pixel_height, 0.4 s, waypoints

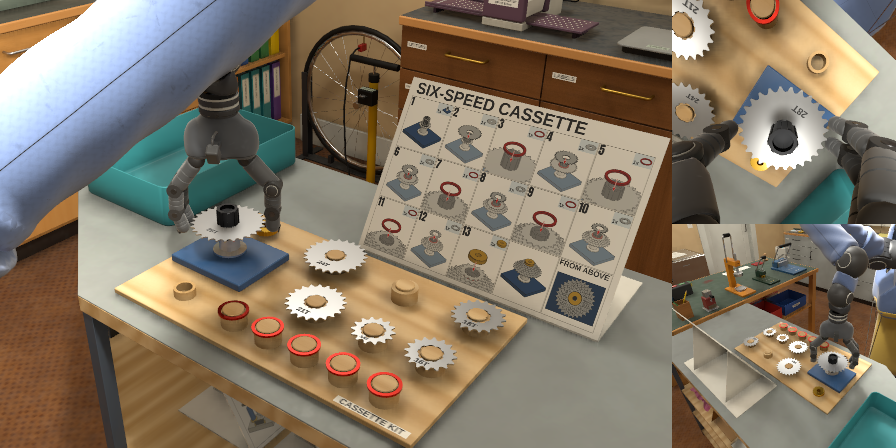R -166 598 1084, 1 100 -1, -100 1 8, 118, tips 0 -73 177, 15 68 178, -15 68 178. Base. Camera 691, 0 49 87, 100 -1 0

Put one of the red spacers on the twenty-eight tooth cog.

R226214101500496500501t500503500i500501500m500500500 B500500500
